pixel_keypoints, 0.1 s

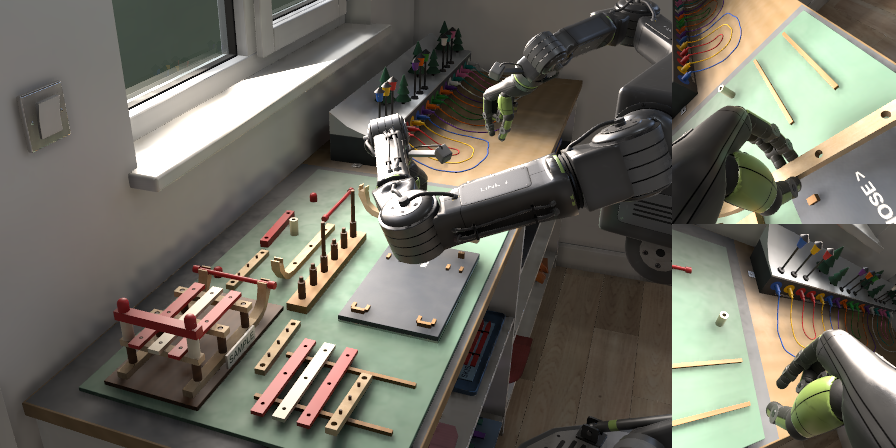R 348 -198 1629, 2 89 46, -47 -40 79, 7, tips 15 31 124, 15 62 125, 6 44 74, -10 40 66, -22 39 60. L 151 -13 1518, -2 93 37, -45 32 -83, 13, tips 15 -32 124, 24 -60 126, 7 -60 125, -10 -43 56, -22 -42 51. Base. Camera 763, -2 -89 -46

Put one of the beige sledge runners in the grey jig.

R663282500664366498654358501t500500500i500501500m500500500r500500500l501500500 L582410491574497495579493487t502482494i498510496m499508496r500501500l500500500 B500500500
